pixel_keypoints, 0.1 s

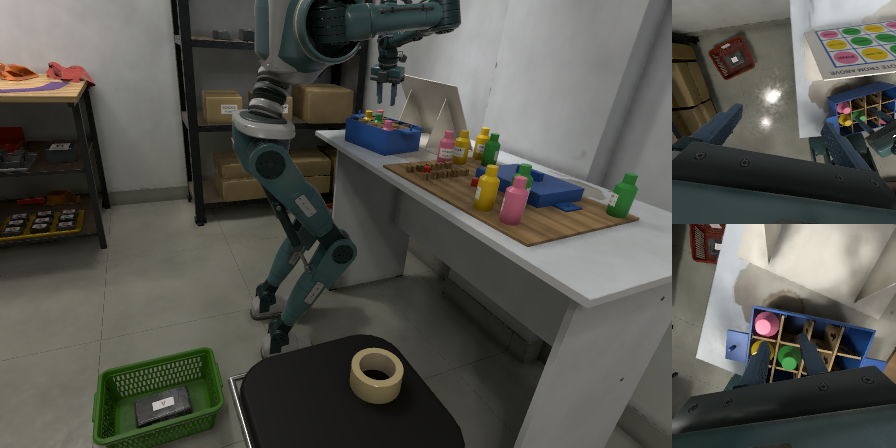R 183 -447 1477, 2 81 59, 87 28 -42, 40. L 200 -756 1645, -6 90 43, 9 43 -90, 110. Base. Camera 1119, 7 -90 -43

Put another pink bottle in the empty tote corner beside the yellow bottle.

R557266461547316466565321456 L551171500551221500545220500 B500500500
